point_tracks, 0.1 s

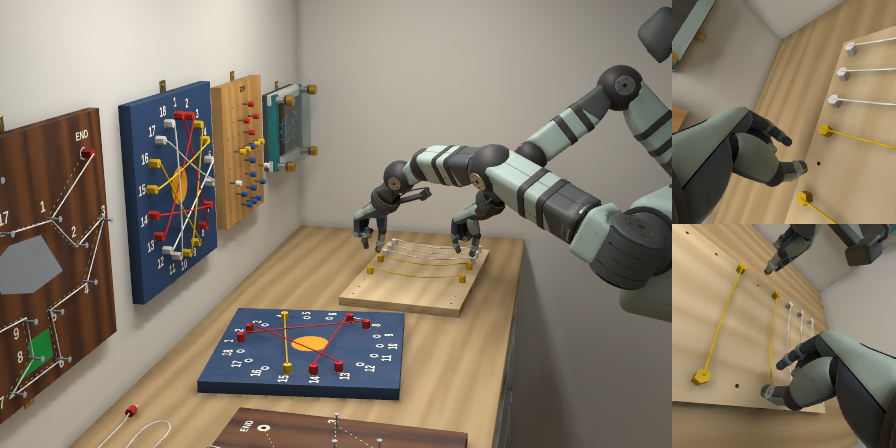R 285 58 1965, 1 96 28, -68 -20 70, 14, tips 12 21 105, 13 58 106, 5 37 62, -8 34 56. L 81 49 2009, 1 96 27, 68 19 -71, 14, tips 13 -21 105, 13 -58 106, 5 -36 62, -8 -34 56. Base. Camera 1482, -1 -96 -27
0: (465.9, 196.3, 1.932)
1: (470.3, 250.8, 1.953)
2: (458.2, 247.4, 1.977)
3: (0.012, 0.021, 0.105)
4: (0.013, 0.058, 0.106)
5: (0.005, 0.037, 0.062)
6: (-0.008, 0.034, 0.056)
10: (371.0, 192.9, 1.976)
11: (376.3, 246.2, 1.997)
12: (365.8, 243.1, 2.021)
13: (0.013, -0.021, 0.105)
14: (0.013, -0.058, 0.106)
15: (0.005, -0.036, 0.062)
16: (-0.008, -0.034, 0.056)
base: (0.000, 0.000, 0.000)

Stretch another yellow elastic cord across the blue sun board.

0: (465.9, 196.2, 1.927)
1: (470.3, 250.7, 1.949)
2: (458.1, 247.4, 1.973)
6: (-0.008, 0.034, 0.055)
10: (370.5, 192.6, 1.972)
11: (375.8, 246.0, 1.993)
12: (365.2, 242.8, 2.017)
13: (0.012, -0.021, 0.105)
16: (-0.008, -0.034, 0.055)
base: (0.003, -0.013, -0.043)
